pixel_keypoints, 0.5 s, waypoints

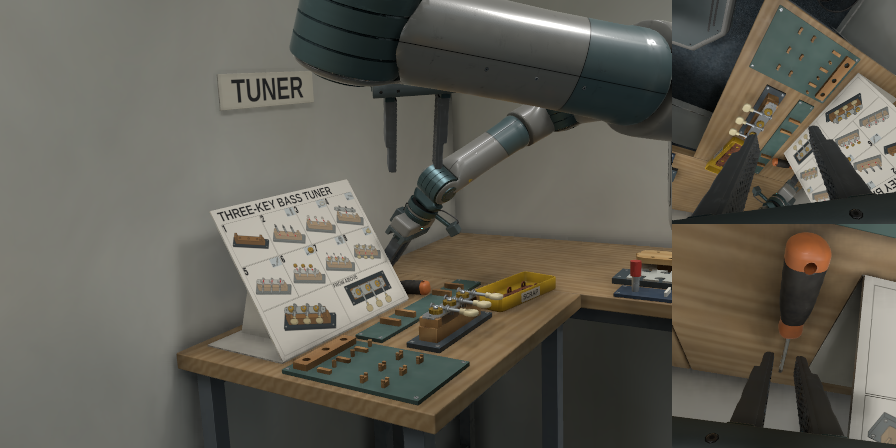R 105 110 1696, -45 76 48, -54 19 -82, 24. L 119 -96 1104, 4 81 59, -100 8 -3, 58. Base. Camera 475, -6 -98 -19

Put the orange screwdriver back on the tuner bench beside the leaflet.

R609462453588518464573529445 L579295500 B500500500
